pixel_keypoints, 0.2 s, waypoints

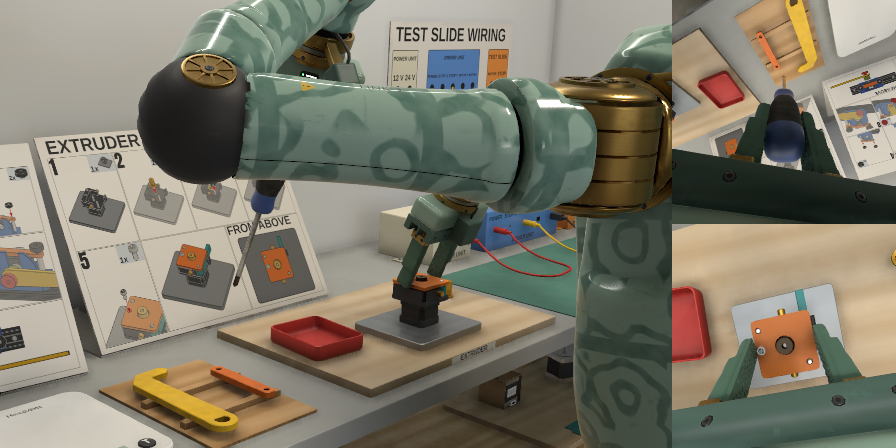R 118 68 1333, -32 83 47, 68 -14 72, 57. L -62 -68 1011, -32 83 45, -94 -22 -24, 29. Base. Camera 450, 4 -97 -22

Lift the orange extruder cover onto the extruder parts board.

R616453499568568501599555496 L475247500431399503449406496 B500500500
